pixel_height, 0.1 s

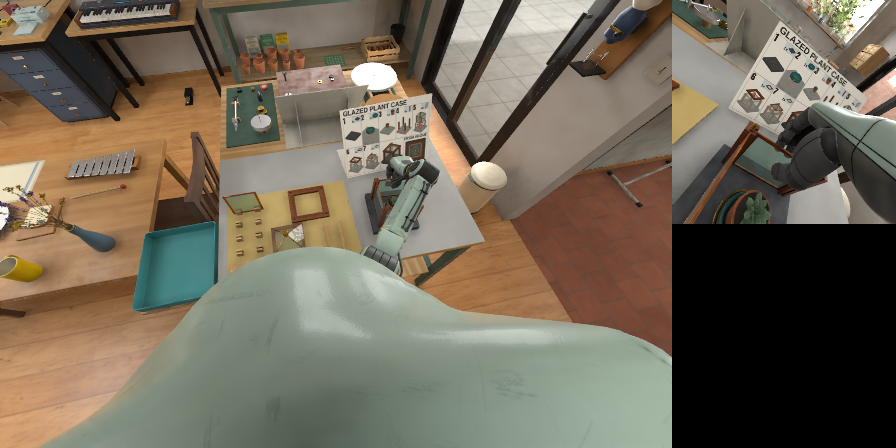R 233 797 616, -1 100 9, -10 -9 99, 19, tips 20 37 148, 31 75 150, 8 75 149, -13 49 79. Camera 934, 0 89 46, 100 0 0

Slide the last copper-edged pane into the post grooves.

R393177154500500500499t500499500i500500500m500500500r500500500
